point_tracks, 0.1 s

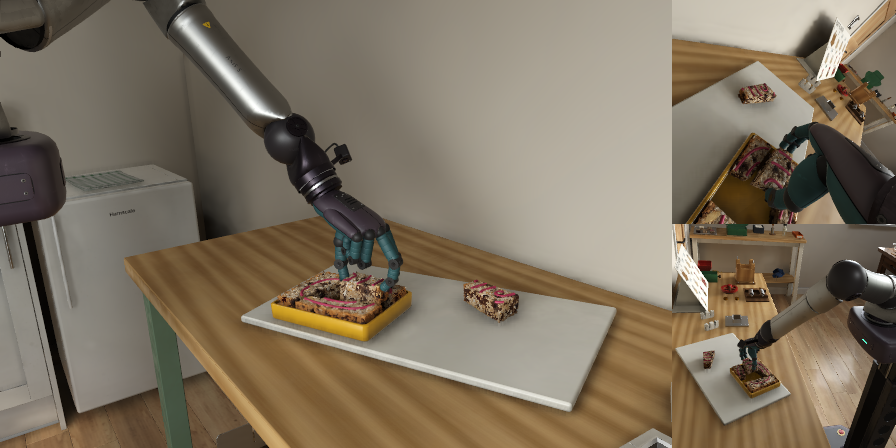R 45 80 851, 6 96 27, 83 11 -55, 60, tips 16 9 125, 23 84 125, 7 84 125, -10 42 56, -22 42 51. Camera 386, -6 -96 -27
0: (361.2, 198.3, 0.818)
1: (342.3, 271.8, 0.873)
2: (388.2, 280.2, 0.829)
3: (0.016, 0.009, 0.125)
4: (0.023, 0.084, 0.125)
5: (0.007, 0.084, 0.125)
6: (-0.010, 0.042, 0.056)
7: (-0.022, 0.042, 0.051)

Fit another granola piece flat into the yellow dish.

0: (361.9, 203.3, 0.820)
1: (346.8, 277.1, 0.871)
2: (384.4, 284.2, 0.835)
3: (0.015, 0.017, 0.124)
4: (0.024, 0.080, 0.125)
5: (0.007, 0.081, 0.124)
6: (-0.011, 0.043, 0.056)
7: (-0.022, 0.042, 0.050)
